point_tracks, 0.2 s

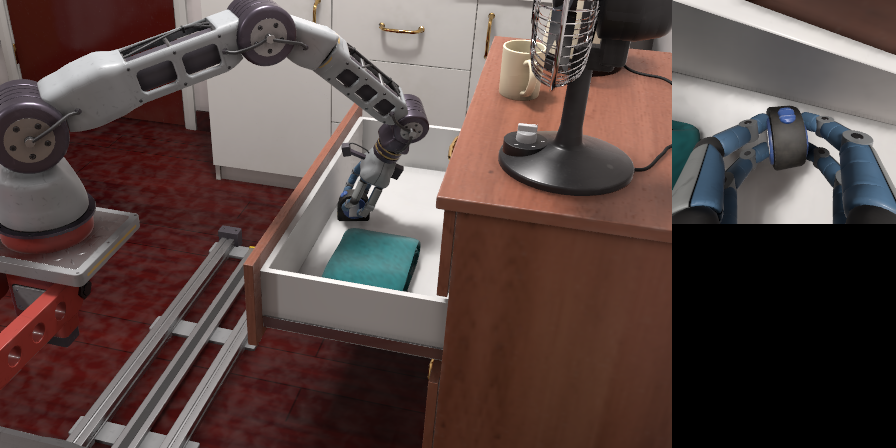R 42 -49 1767, -42 65 63, 6 -68 74, 29, tips 18 -22 146, 18 23 146, -18 23 147, -18 -22 146. Camera 916, 1 -86 -52
0: (377.9, 163.1, 1.691)
1: (353.2, 208.1, 1.749)
2: (354.1, 193.7, 1.785)
3: (0.018, -0.022, 0.146)
4: (0.018, 0.023, 0.146)
5: (-0.018, 0.023, 0.147)
6: (-0.018, -0.022, 0.146)

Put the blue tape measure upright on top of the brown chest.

0: (378.4, 161.9, 1.690)
1: (353.8, 204.2, 1.754)
2: (354.4, 195.1, 1.777)
3: (0.018, 0.011, 0.130)
4: (0.018, -0.021, 0.121)
5: (-0.018, -0.021, 0.121)
6: (-0.018, 0.021, 0.121)
